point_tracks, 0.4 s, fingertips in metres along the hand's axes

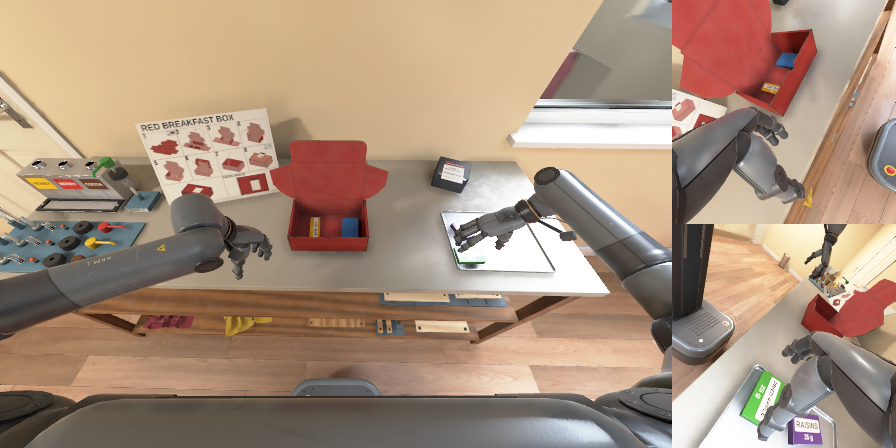R 424 64 695, -1 62 79, -100 -1 0, 96, tips 17 -11 122, 29 104 124, 6 104 125, -18 104 121. L -215 102 606, -15 79 59, -46 47 -75, 69, tips 17 -4 124, 27 -90 125, 6 -90 125, -16 -90 121. Base. Head 0 52. Camera 669, 0 -62 -79
0: (501.8, 219.3, 0.601)
1: (498.4, 245.1, 0.696)
2: (459.1, 244.6, 0.695)
3 thumb: (0.017, -0.011, 0.122)
4 index: (0.029, 0.104, 0.124)
5 middle: (0.006, 0.104, 0.125)
6 ring: (-0.018, 0.104, 0.121)
10: (248.3, 225.8, 0.536)
11: (237.8, 273.5, 0.573)
12: (263.2, 252.8, 0.640)
13 thumb: (0.017, -0.004, 0.124)
14 index: (0.027, -0.090, 0.125)
15 middle: (0.006, -0.090, 0.125)
16 ring: (-0.016, -0.090, 0.121)
base: (0.000, 0.000, 0.000)
head: (-0.002, 0.907)

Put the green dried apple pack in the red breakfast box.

0: (499.1, 222.3, 0.612)
1: (496.4, 247.3, 0.706)
2: (457.6, 246.9, 0.706)
4 index: (0.028, 0.103, 0.124)
6 ring: (-0.017, 0.103, 0.121)
10: (248.2, 225.8, 0.536)
11: (237.6, 273.5, 0.573)
12: (263.1, 252.8, 0.640)
14 index: (0.027, -0.089, 0.125)
